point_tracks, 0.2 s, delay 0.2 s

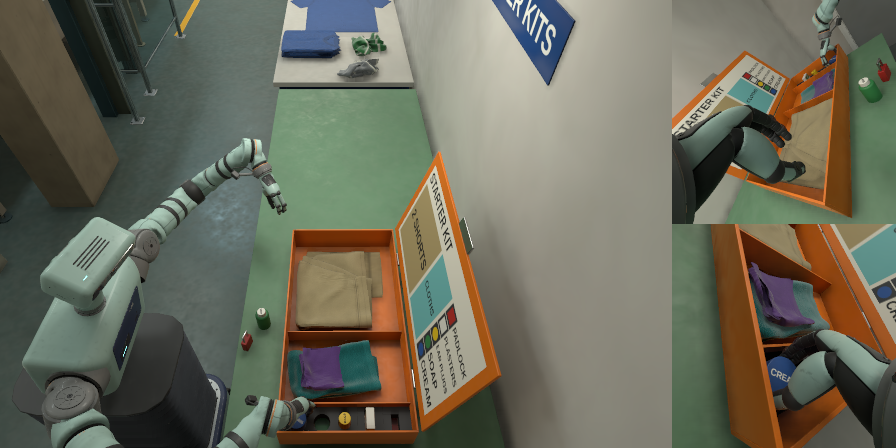R -105 516 1126, -10 73 68, 76 -38 52, 45, tips 14 9 104, 18 65 105, 3 66 105. L -195 -51 1386, 16 80 58, -62 -38 69, 32, tips 13 -17 104, 18 -62 105, 3 -62 105. Base. Camera 1238, 0 -67 -74
0: (297.4, 396.5, 1.044)
1: (285.7, 424.2, 1.109)
2: (305.3, 409.1, 1.143)
3: (0.014, 0.009, 0.104)
4: (0.018, 0.065, 0.105)
5: (0.003, 0.066, 0.105)
10: (266.4, 175.9, 1.316)
11: (271.4, 204.6, 1.404)
12: (279.8, 210.2, 1.368)
13: (0.013, -0.017, 0.104)
14: (0.018, -0.062, 0.105)
15: (0.003, -0.062, 0.105)
base: (0.000, 0.000, 0.000)

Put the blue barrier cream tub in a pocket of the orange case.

0: (297.3, 396.3, 1.044)
1: (285.3, 424.3, 1.108)
2: (305.6, 408.7, 1.143)
3: (0.014, 0.007, 0.104)
4: (0.018, 0.067, 0.105)
5: (0.003, 0.068, 0.106)
